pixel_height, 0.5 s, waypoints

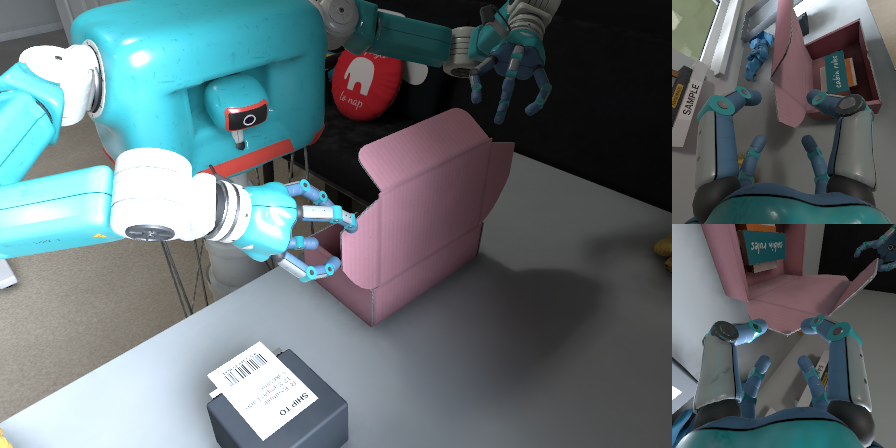R -18 367 482, 72 55 43, 69 -63 -36, 52, tips 0 -33 123, 33 0 123, 0 33 123, -33 0 123. L 255 327 764, -36 51 -78, -92 -9 37, 68, tips 0 41 123, 40 0 123, 0 -41 123, -40 0 123. Camera 575, -1 59 81, 100 2 0

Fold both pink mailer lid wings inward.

R329240204498497501500t500501500i500500500m500501500r500500500 L528131209535498545501t500500500i500500500m500499500r500500500
